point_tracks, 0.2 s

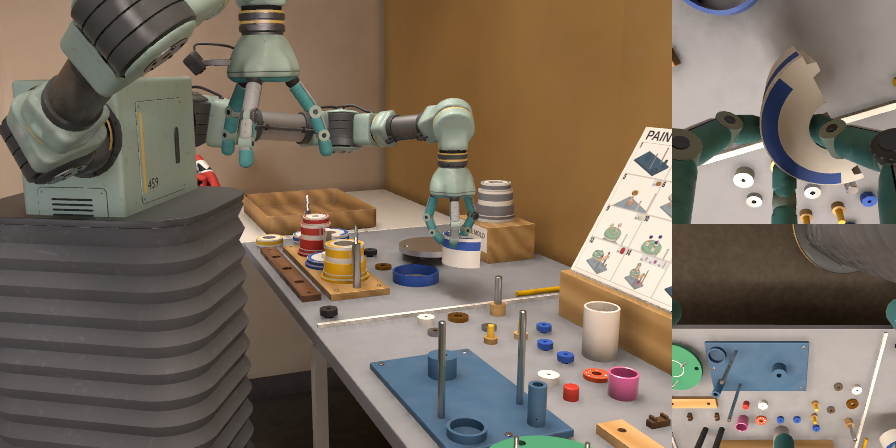R -93 -100 962, 2 98 21, 22 -21 95, 142, tips 0 -82 147, 71 41 147, -71 41 147. L 236 30 1469, 2 98 21, 88 -12 45, 31, tips 0 25 147, 20 -11 145, -20 -11 145. Base. Camera 473, -2 -98 -21
0: (262.3, 56.6, 0.936)
1: (245.5, 155.8, 0.885)
2: (283.3, 142.3, 1.039)
3: (0.000, -0.082, 0.147)
4: (0.071, 0.041, 0.147)
5: (-0.071, 0.041, 0.147)
10: (451.3, 179.6, 1.444)
11: (460.6, 236.1, 1.481)
12: (440.2, 239.2, 1.458)
13: (0.000, 0.025, 0.147)
14: (0.020, -0.011, 0.145)
15: (-0.020, -0.011, 0.145)
base: (0.000, 0.000, 0.000)

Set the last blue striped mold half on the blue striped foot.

0: (262.1, 56.9, 0.935)
1: (245.2, 156.3, 0.883)
2: (283.2, 142.6, 1.037)
10: (451.5, 179.3, 1.442)
11: (457.9, 236.3, 1.476)
12: (443.4, 238.5, 1.459)
13: (0.000, 0.014, 0.142)
14: (0.012, -0.003, 0.141)
15: (-0.012, -0.003, 0.141)
base: (-0.001, 0.003, 0.005)
